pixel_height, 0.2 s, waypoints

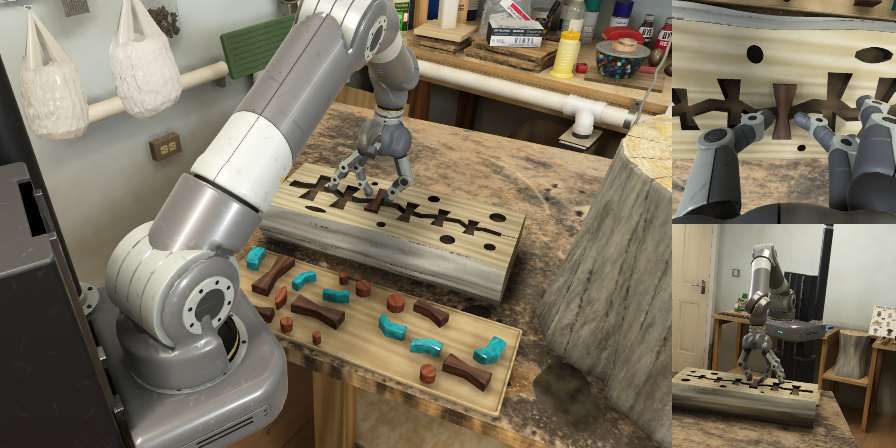R 97 648 1074, -7 100 0, -90 -6 43, 27, tips 0 -26 176, 30 101 173, 0 24 178, -30 104 172. Base. Camera 794, 0 57 82, 100 0 0

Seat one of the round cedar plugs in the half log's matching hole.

R376194158500496499521t500490500i500518488m500511500r500515489 B500500500
